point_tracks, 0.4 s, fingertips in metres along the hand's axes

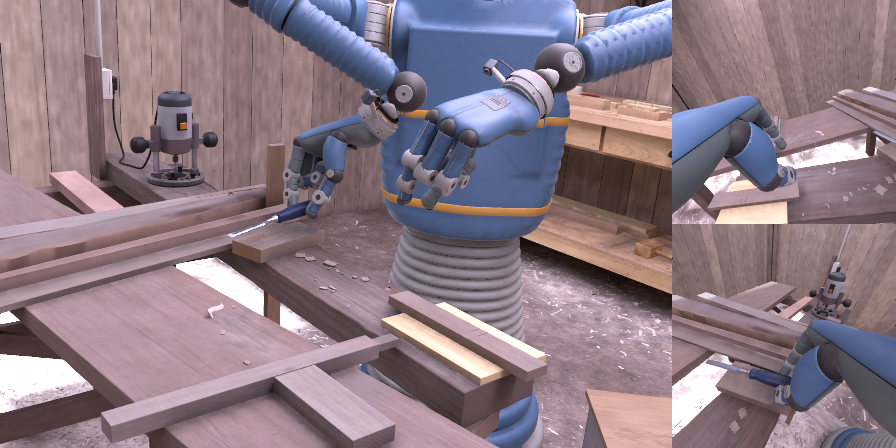R -68 -43 1543, -31 95 -2, -77 -24 59, 12, tips 26 48 198, 29 99 200, 11 72 101, -19 69 90. L 139 -50 1208, -46 84 30, 63 7 78, 25, tips 26 -39 198, 28 -110 200, 11 -70 119, -18 -65 107. Camera 510, 5 -95 -30
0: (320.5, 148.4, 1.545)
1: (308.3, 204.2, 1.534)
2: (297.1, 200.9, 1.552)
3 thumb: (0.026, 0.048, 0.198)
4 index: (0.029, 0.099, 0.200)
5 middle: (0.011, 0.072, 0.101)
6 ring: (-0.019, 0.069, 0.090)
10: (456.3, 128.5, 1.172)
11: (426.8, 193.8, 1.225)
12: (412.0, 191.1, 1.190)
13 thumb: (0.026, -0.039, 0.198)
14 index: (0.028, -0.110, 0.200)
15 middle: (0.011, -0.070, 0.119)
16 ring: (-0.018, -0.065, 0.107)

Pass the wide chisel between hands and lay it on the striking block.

0: (320.7, 157.3, 1.552)
1: (306.4, 212.3, 1.544)
2: (299.4, 210.1, 1.555)
3 thumb: (0.031, 0.072, 0.191)
4 index: (0.033, 0.076, 0.192)
10: (456.3, 128.6, 1.172)
11: (426.8, 193.9, 1.225)
12: (412.0, 191.2, 1.190)
13 thumb: (0.027, -0.039, 0.198)
